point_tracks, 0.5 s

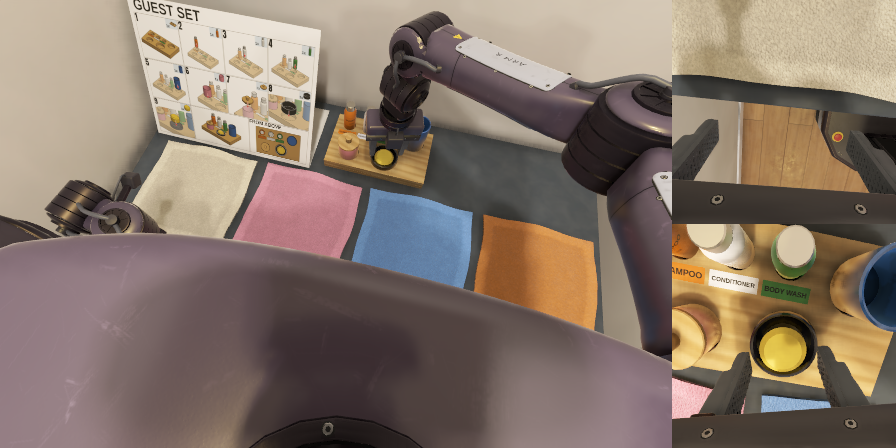R 118 -175 720, 1 28 96, 100 0 -1, 56. L -387 52 663, 0 37 93, 97 23 -9, 110. Base. Head 14 68. Camera 1476, 0 -37 -93
0: (394.7, 117.0, 0.605)
1: (369.4, 148.5, 0.720)
2: (401.9, 148.3, 0.720)
10: (118.9, 226.9, 0.551)
11: (183.1, 254.0, 0.657)
12: (127.6, 240.0, 0.668)
base: (0.000, 0.000, 0.000)
head: (0.246, 1.184)

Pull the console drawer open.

0: (421.9, 117.6, 0.543)
1: (388.8, 151.8, 0.658)
2: (425.7, 151.6, 0.658)
10: (118.9, 227.0, 0.551)
11: (183.1, 254.1, 0.657)
12: (127.6, 240.0, 0.668)
